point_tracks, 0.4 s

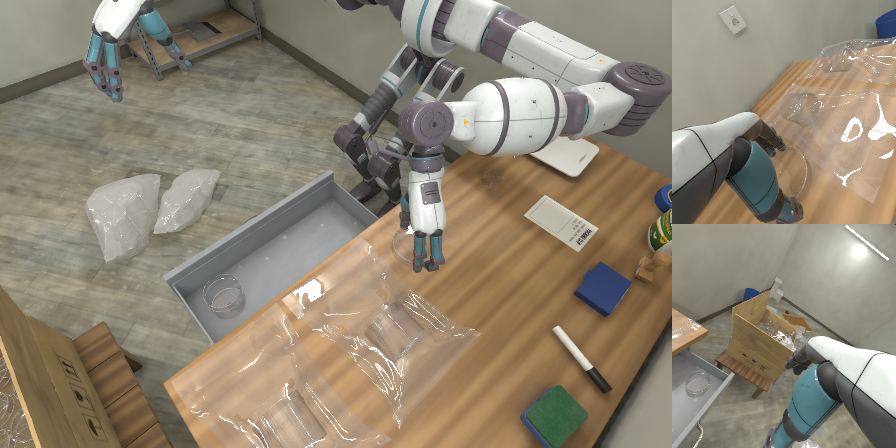R -354 -281 692, -1 58 81, -75 54 -39, 119, tips 21 -14 152, 30 130 154, 6 130 155. L 166 38 785, -1 57 82, -22 -80 56, 86, tips 22 -8 154, 30 -115 157, 5 -114 154. Camera 1544, 1 -58 -81
0: (118.6, 8.3, 0.594)
1: (182.0, 62.1, 0.719)
2: (112.6, 89.8, 0.665)
3: (0.021, -0.014, 0.152)
4: (0.030, 0.130, 0.154)
5: (0.006, 0.130, 0.155)
10: (423.5, 206.7, 0.687)
11: (403.9, 221.1, 0.815)
12: (420.5, 261.9, 0.755)
13: (0.022, -0.008, 0.154)
14: (0.030, -0.115, 0.157)
15: (0.005, -0.114, 0.154)

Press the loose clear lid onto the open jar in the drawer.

0: (118.4, 8.8, 0.595)
1: (181.8, 62.4, 0.719)
2: (112.4, 90.2, 0.665)
10: (377.2, 204.6, 0.660)
11: (366.7, 220.2, 0.785)
12: (376.1, 257.4, 0.736)
13: (0.022, -0.044, 0.149)
14: (0.029, -0.096, 0.158)
15: (0.006, -0.095, 0.152)
